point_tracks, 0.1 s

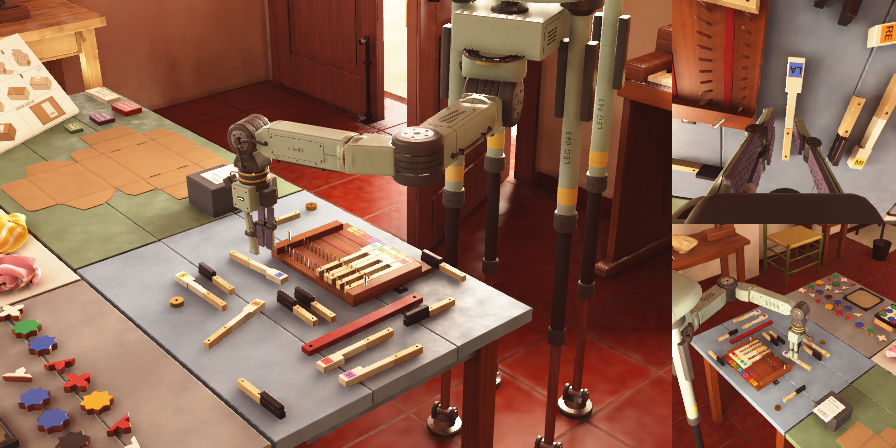R -161 40 2024, 4 89 45, -65 37 -67, 24. Base. Camera 999, -3 -89 -45
0: (254.4, 190.4, 1.970)
1: (266.3, 237.9, 2.039)
2: (251.8, 245.8, 2.009)
base: (0.000, 0.000, 0.000)

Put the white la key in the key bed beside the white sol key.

0: (249.7, 192.8, 1.974)
1: (261.8, 240.7, 2.040)
2: (246.0, 247.9, 2.013)
